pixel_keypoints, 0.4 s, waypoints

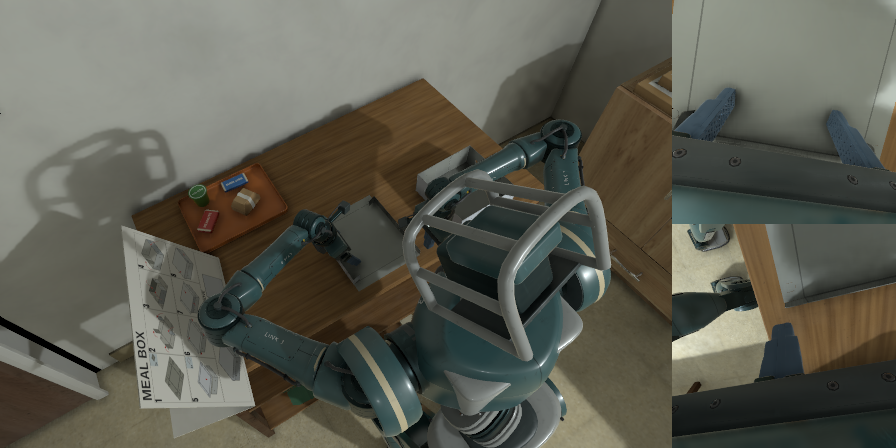R 245 51 1171, 3 56 83, -51 -70 50, 0. L 27 64 1226, 43 30 85, 51 70 -50, 100. Base. Camera 1075, -8 -55 -83

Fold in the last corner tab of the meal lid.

R595499526590540523586533523 L489517505521561502497511506 B500500500
